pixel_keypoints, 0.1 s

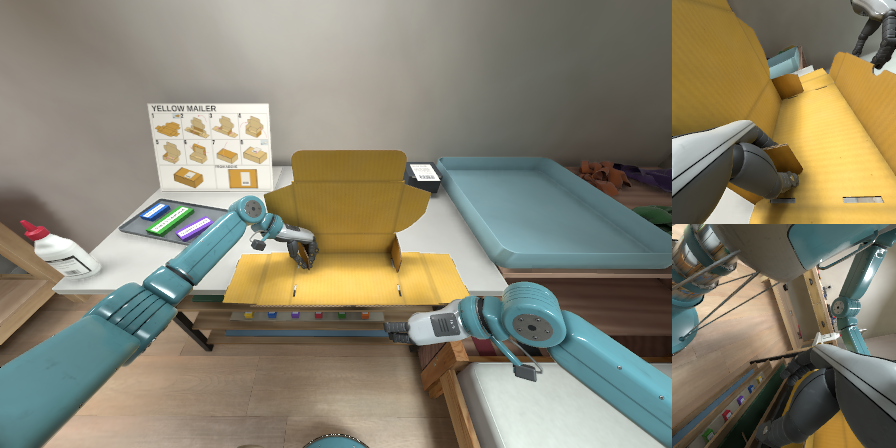R 160 224 482, -10 38 92, -99 8 -14, 67, tips 15 6 124, 21 88 125, 4 88 125. L -83 113 642, 15 87 46, -89 32 -33, 0, tips 16 -38 124, 21 -51 126, 5 -52 123. Base. Head 0 42. Camera 1429, 0 -74 -67

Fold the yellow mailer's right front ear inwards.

R604650518598649503560653517t500500500i500500500m500500500 L461511520466566514473562514t500488495i499509496m500501501 B500500500 E501500
